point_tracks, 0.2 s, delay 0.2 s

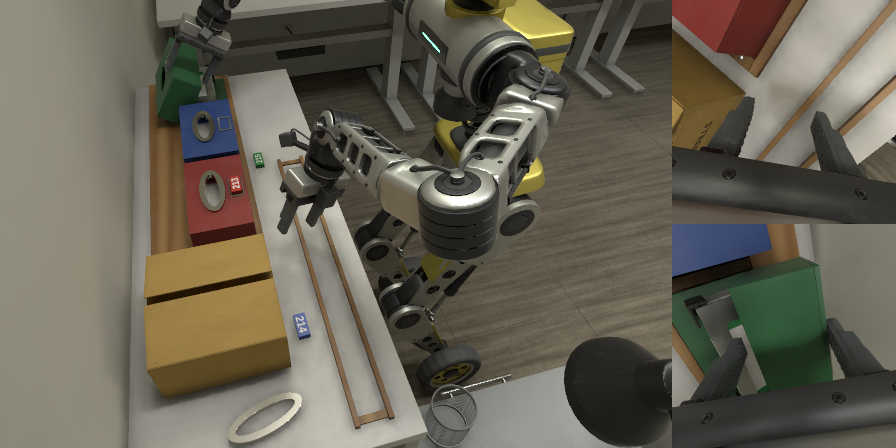R -353 -365 1134, -54 66 52, -80 -22 -56, 78. L -70 -3 878, -37 70 61, 73 -20 66, 57. Base. Camera 711, 0 -68 -74
0: (207.3, 26.1, 1.071)
1: (206.8, 78.0, 1.161)
2: (166.8, 61.9, 1.107)
10: (319.5, 171.9, 0.804)
11: (312.7, 217.7, 0.903)
12: (280.5, 225.8, 0.853)
base: (0.000, 0.000, 0.000)

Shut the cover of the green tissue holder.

0: (230.6, 37.5, 1.102)
1: (220.7, 87.7, 1.186)
2: (180.3, 62.5, 1.113)
10: (325.2, 200.3, 0.758)
11: (306.0, 238.4, 0.860)
12: (290.2, 262.9, 0.798)
